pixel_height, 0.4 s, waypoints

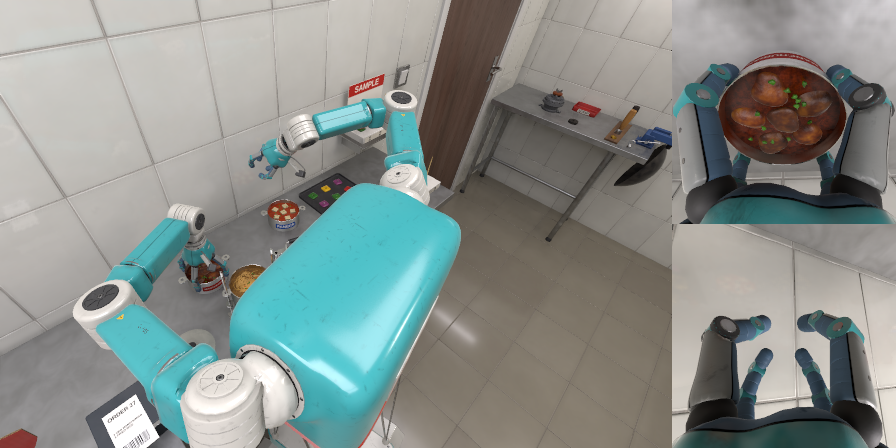R -189 625 861, -62 74 27, -76 -48 -43, 39, tips 0 -26 123, 26 0 123, 0 26 123, -26 0 123. L -329 822 610, 0 100 1, -7 1 -100, 104, tips 0 58 124, 59 0 123, 0 -59 123, -57 0 123. Base. Camera 863, 4 70 71, 100 -6 0

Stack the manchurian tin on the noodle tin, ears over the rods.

R260165238500500500501t500500500i501500500m500500500r500500500 L202264071500498500485t500487501i472500500m500527499r526500499 B500500500
